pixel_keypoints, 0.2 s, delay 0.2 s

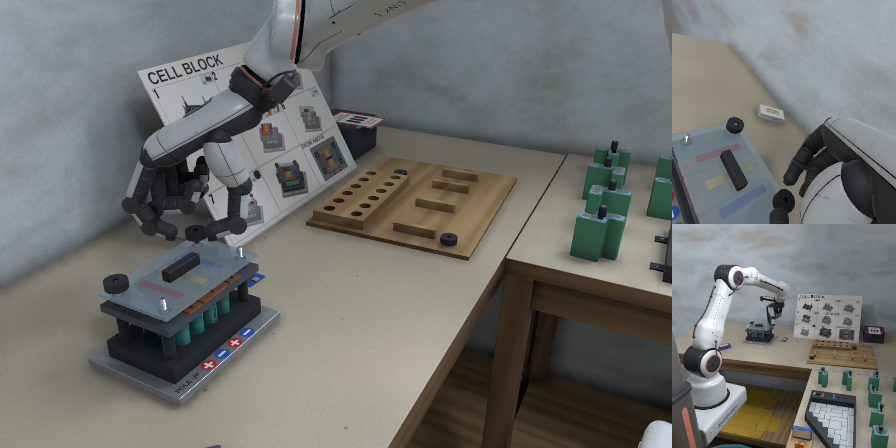R -183 21 796, -3 94 33, -100 -1 -6, 18, tips 24 38 155, 24 93 156, 9 62 102, -14 57 88, -31 56 80. Base. Camera 469, 0 -90 -44

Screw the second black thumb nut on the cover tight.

R368388487384529488359528488t501503500i500500500m500500503r500500505l501500503 B500500500
